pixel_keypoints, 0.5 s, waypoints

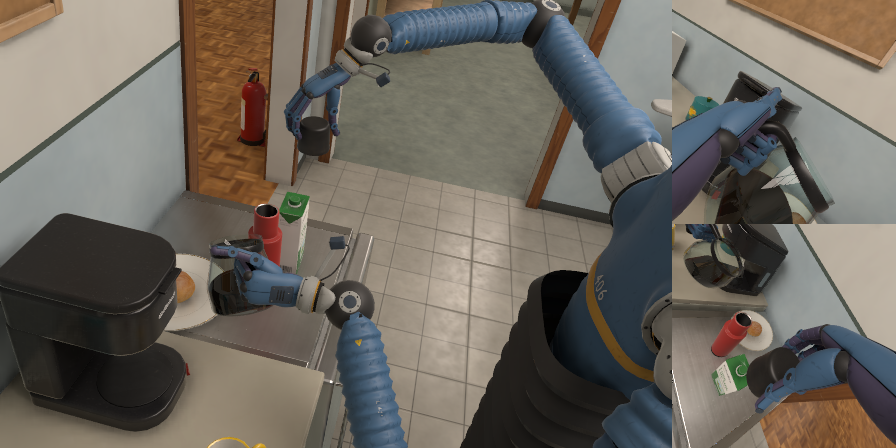R -38 -211 1327, -12 79 60, -93 12 -34, 77, tips 14 -1 144, 22 91 143, 5 92 143, -11 86 139. L -187 53 1063, -67 -42 61, 71 -14 68, 0, tips 60 -116 88, 22 -39 57, 5 -37 54, -12 -35 50. Camera 958, 12 -79 -60

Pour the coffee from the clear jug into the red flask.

R488286500499358498465362502t502537502i498469496m501483497r501497500 L411522510398485531388483535t500500500i500497500m500497499r500498496
